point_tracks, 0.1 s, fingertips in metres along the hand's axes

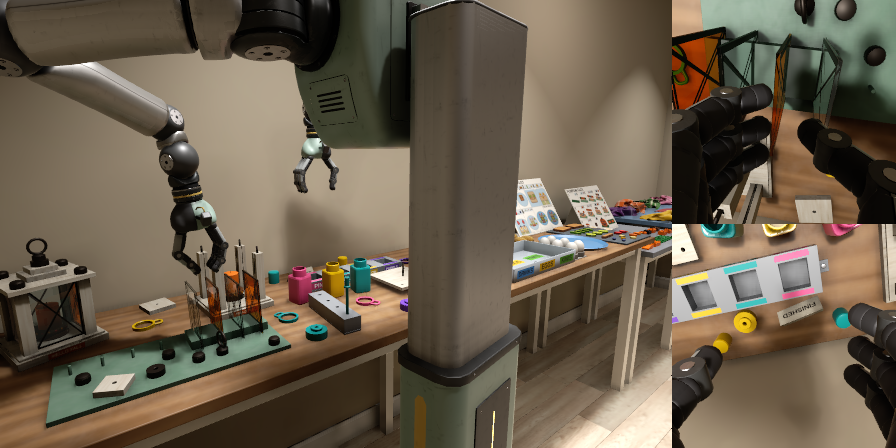R -58 -118 1178, 2 98 18, -90 10 -42, 84, tips 0 -51 145, 23 49 147, 0 51 147, -23 49 147. L -293 91 838, 13 96 25, -82 25 -52, 17, tips 0 18 145, 23 -17 146, 0 -16 146, -23 -17 147. Base. Camera 426, -2 -98 -18
0: (315.3, 145.9, 1.156)
1: (331.5, 184.2, 1.200)
2: (300.8, 186.0, 1.156)
3 thumb: (0.000, -0.051, 0.145)
4 index: (0.023, 0.049, 0.147)
5 middle: (0.000, 0.051, 0.147)
6 ring: (-0.023, 0.049, 0.147)
10: (191.0, 211.9, 0.808)
11: (194.8, 266.6, 0.829)
12: (211.6, 261.5, 0.848)
13 thumb: (0.000, 0.018, 0.145)
14 index: (0.023, -0.017, 0.146)
15 middle: (0.000, -0.016, 0.146)
16 ring: (-0.023, -0.017, 0.147)
base: (0.000, 0.000, 0.000)

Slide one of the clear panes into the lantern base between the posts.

0: (315.1, 145.9, 1.156)
1: (331.4, 184.2, 1.200)
2: (300.6, 186.0, 1.156)
3 thumb: (0.000, -0.052, 0.145)
10: (180.2, 219.5, 0.803)
11: (184.3, 274.5, 0.823)
12: (201.7, 269.1, 0.843)
13 thumb: (0.000, 0.019, 0.145)
15 middle: (0.000, -0.017, 0.147)
16 ring: (-0.023, -0.017, 0.146)
